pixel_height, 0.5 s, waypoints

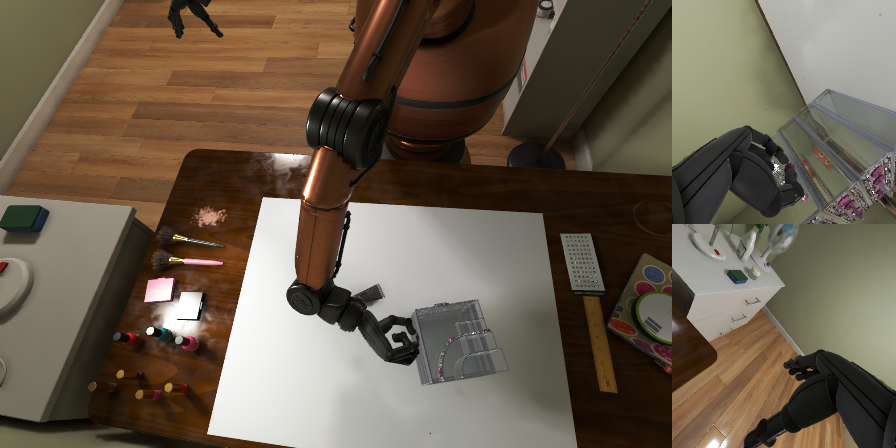R -363 513 756, 0 100 0, -99 0 14, 81, tips 13 -10 103, 18 89 104, 3 90 105, -11 90 102. L 89 686 100, 96 23 14, -14 0 99, 5, tips 15 -26 90, 15 -49 91, 5 -37 54, -8 -36 49. Camera 817, -8 89 44, 100 9 0

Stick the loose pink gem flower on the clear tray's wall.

R198032304 L425336131500500500495t500496498i501504498m500500501r500500500
